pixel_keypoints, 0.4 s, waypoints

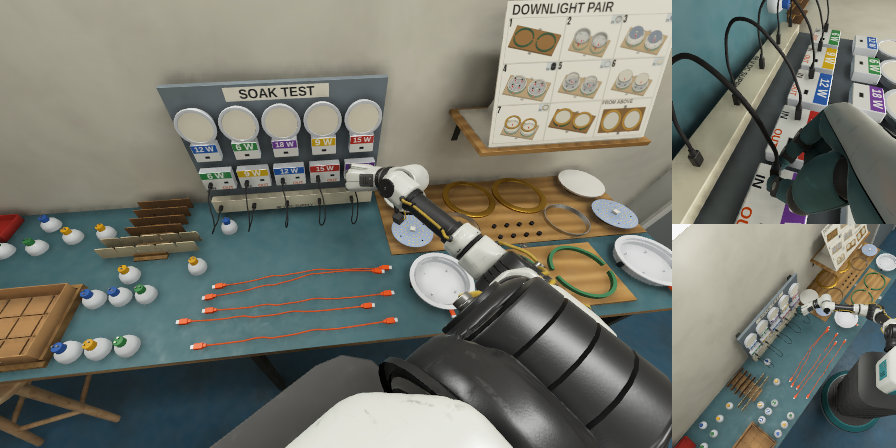R 56 -135 847, -11 -27 96, -99 8 -9, 0, tips 15 36 124, 16 59 126, 7 45 63, -10 43 57, -22 42 51. Base. Head -36 50. Camera 717, 0 -64 -77

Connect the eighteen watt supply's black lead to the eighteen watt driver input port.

R526437510518430507515431508t502512496i502489497m500500500r500500499l500500500 B500500500
